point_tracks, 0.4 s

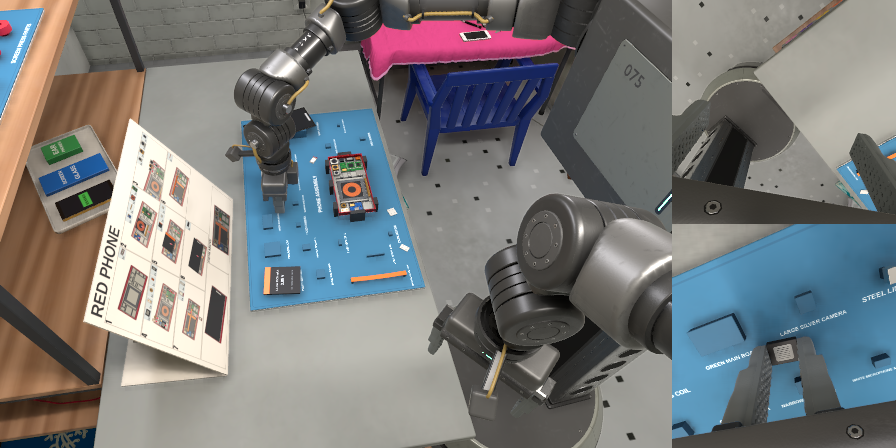R -123 -47 1047, 0 60 80, -1 -80 60, 22. L 176 188 598, 0 60 80, -76 -52 39, 110. Base. Camera 836, 0 -60 -80
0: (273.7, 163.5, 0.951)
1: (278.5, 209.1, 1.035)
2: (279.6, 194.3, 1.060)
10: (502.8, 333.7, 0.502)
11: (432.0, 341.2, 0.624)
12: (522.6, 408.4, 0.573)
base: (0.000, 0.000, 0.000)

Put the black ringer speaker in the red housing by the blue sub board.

0: (275.5, 157.4, 0.938)
1: (280.4, 202.9, 1.024)
2: (281.2, 190.4, 1.045)
10: (502.7, 333.8, 0.502)
11: (432.0, 341.3, 0.624)
12: (522.5, 408.5, 0.573)
